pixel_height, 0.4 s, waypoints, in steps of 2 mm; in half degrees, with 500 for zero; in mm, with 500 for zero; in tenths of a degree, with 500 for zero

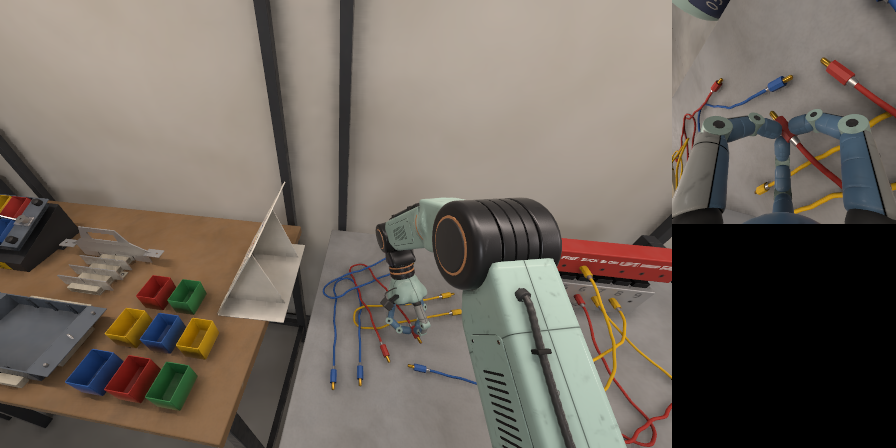R 198 655 337, 23 78 -58, -29 62 73, 12, tips 0 -11 129, 14 6 131, -14 6 131. Base. Camera 1565, 0 66 75, 100 0 0

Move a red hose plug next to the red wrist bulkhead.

R434311471499451500488t500502499i487496491m513496491 B500500500
